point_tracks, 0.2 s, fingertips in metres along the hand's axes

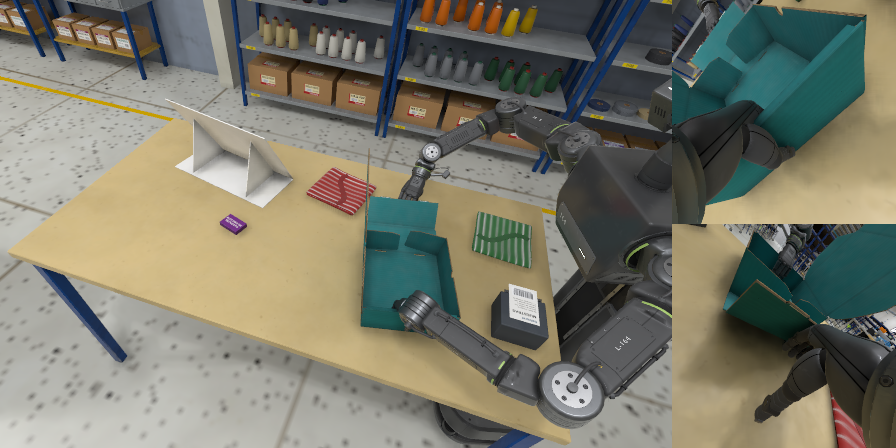R 260 -51 1281, -16 80 58, -48 45 -76, 80, tips 13 -13 102, 18 81 106, 3 78 105, -11 81 102, -23 82 89. L 191 272 980, -9 79 61, -12 60 -79, 4, tips 12 -32 103, 15 -48 104, 4 -48 103, -11 -47 102, -23 -47 91. Base. Camera 906, 7 -69 -72
0: (419.1, 178.6, 1.212)
1: (413.5, 202.6, 1.319)
2: (404.3, 214.5, 1.244)
3 thumb: (0.013, -0.013, 0.102)
4 index: (0.018, 0.081, 0.106)
5 middle: (0.003, 0.078, 0.105)
6 ring: (-0.011, 0.081, 0.102)
7 little: (-0.023, 0.082, 0.089)
10: (416.2, 294.4, 0.908)
11: (406.4, 328.1, 0.971)
12: (406.1, 320.9, 0.990)
13 thumb: (0.012, -0.032, 0.103)
14 index: (0.015, -0.048, 0.104)
15 middle: (0.004, -0.048, 0.103)
16 ring: (-0.011, -0.047, 0.102)
17 little: (-0.023, -0.047, 0.091)
base: (0.000, 0.000, 0.000)

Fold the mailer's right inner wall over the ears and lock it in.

0: (421.8, 174.8, 1.188)
1: (413.0, 203.8, 1.279)
2: (406.7, 211.2, 1.205)
3 thumb: (0.013, -0.001, 0.105)
4 index: (0.018, 0.077, 0.106)
5 middle: (0.003, 0.077, 0.105)
6 ring: (-0.011, 0.077, 0.102)
7 little: (-0.023, 0.080, 0.090)
10: (415.8, 294.7, 0.914)
11: (406.4, 328.5, 0.976)
12: (406.1, 322.6, 0.992)
13 thumb: (0.016, -0.059, 0.089)
14 index: (0.017, -0.032, 0.097)
15 middle: (0.004, -0.044, 0.102)
16 ring: (-0.010, -0.043, 0.101)
17 little: (-0.023, -0.046, 0.091)
